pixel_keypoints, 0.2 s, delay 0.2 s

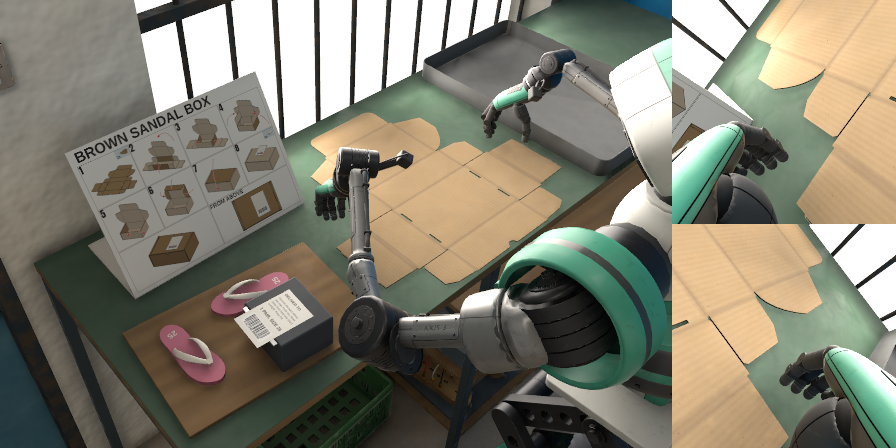R 408 -213 1701, 14 77 62, -87 -21 45, 70, tips 15 5 125, 21 89 126, 4 89 125, -12 90 122, -28 91 108. L 22 -1 1436, 4 83 56, 37 50 -78, 69, tips 15 -5 124, 21 -89 125, 4 -89 125, -12 -90 122, -27 -91 108. Base. Camera 1867, 1 -73 -69

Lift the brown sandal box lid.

R670299500688370499650361501t500499500i500500500m500500500r500500500l500500500 L508437515518529515502496514t500500500m500501500r500501500l500500500 B500500500
